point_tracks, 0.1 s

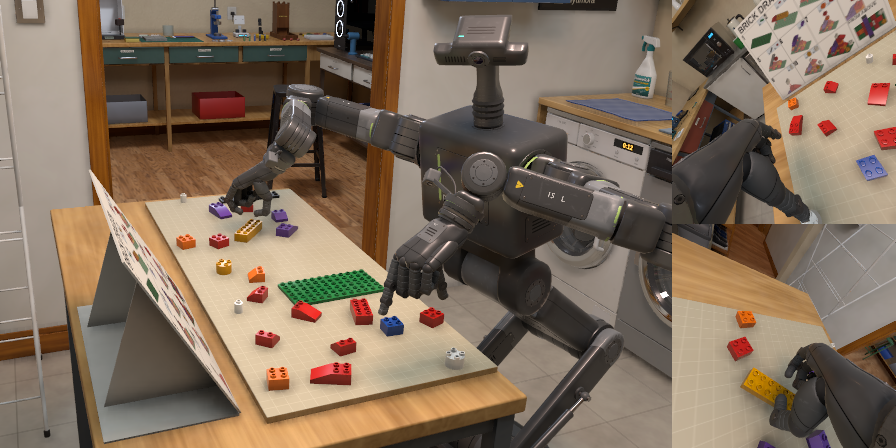R -201 -17 1679, -4 94 35, -96 -13 24, 15, tips 17 26 107, 17 68 108, 6 44 74, -9 40 66, -22 39 60. L 123 121 1151, -4 93 36, 85 -15 50, 72, tips 15 12 123, 15 -106 124, 6 -44 74, -10 -40 66, -21 -39 60. Base. Camera 642, 4 -93 -35
0: (247.7, 165.8, 1.637)
1: (254.9, 216.7, 1.675)
2: (241.0, 214.8, 1.683)
3: (0.017, 0.026, 0.107)
4: (0.017, 0.068, 0.108)
5: (0.006, 0.044, 0.074)
6: (-0.009, 0.040, 0.066)
7: (-0.022, 0.039, 0.060)
10: (419.1, 229.1, 1.108)
11: (435.5, 293.7, 1.174)
12: (389.3, 305.7, 1.128)
13: (0.015, 0.012, 0.123)
14: (0.015, -0.106, 0.124)
15: (0.006, -0.044, 0.074)
16: (-0.010, -0.040, 0.066)
17: (-0.021, -0.039, 0.060)
base: (0.000, 0.000, 0.000)

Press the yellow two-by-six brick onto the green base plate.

0: (248.5, 174.9, 1.642)
1: (255.2, 225.5, 1.681)
2: (241.3, 223.4, 1.689)
4: (0.017, 0.067, 0.108)
7: (-0.021, 0.038, 0.060)
10: (419.0, 229.1, 1.108)
11: (435.3, 293.6, 1.174)
12: (389.2, 305.6, 1.128)
14: (0.016, -0.106, 0.124)
16: (-0.010, -0.041, 0.066)
17: (-0.021, -0.040, 0.061)
